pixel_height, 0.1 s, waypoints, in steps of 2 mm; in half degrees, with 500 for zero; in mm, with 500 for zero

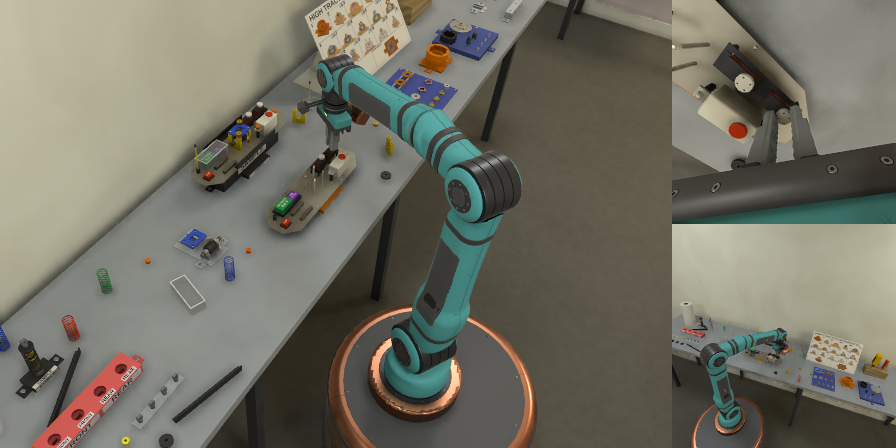R 59 1193 1423, 0 100 0, -46 0 89, 16. Camera 2125, 4 73 68, 100 -6 0

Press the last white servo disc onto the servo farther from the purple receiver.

R331145462500500500484
